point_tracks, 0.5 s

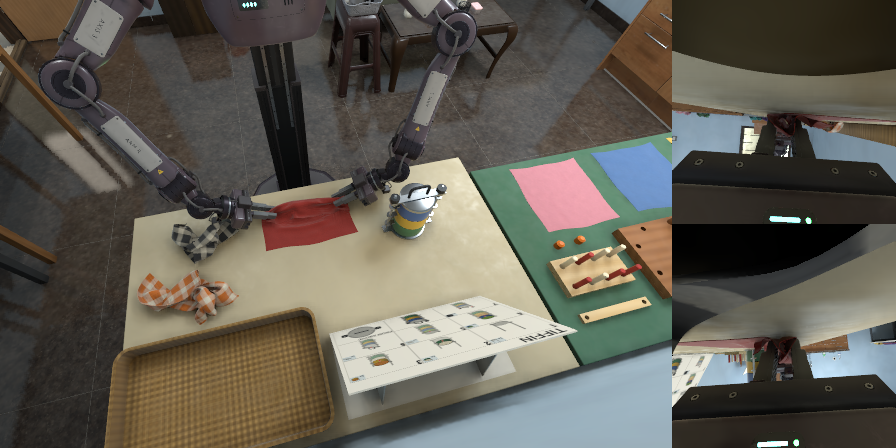R -199 -36 980, 84 8 54, -24 -84 49, 16. L 3 -78 1007, -87 41 27, 24 83 -50, 16. Base. Camera 844, 1 -51 -86
0: (231.1, 207.2, 0.916)
1: (271.4, 216.1, 0.971)
2: (269.8, 206.6, 0.989)
10: (369.9, 181.5, 0.974)
11: (337.2, 203.1, 0.998)
12: (334.5, 194.0, 1.016)
base: (0.000, 0.000, 0.000)

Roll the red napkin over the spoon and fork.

0: (231.2, 207.4, 0.917)
1: (271.3, 215.6, 0.974)
2: (269.9, 207.4, 0.990)
10: (370.0, 181.9, 0.974)
11: (337.2, 202.6, 1.001)
12: (334.9, 195.0, 1.015)
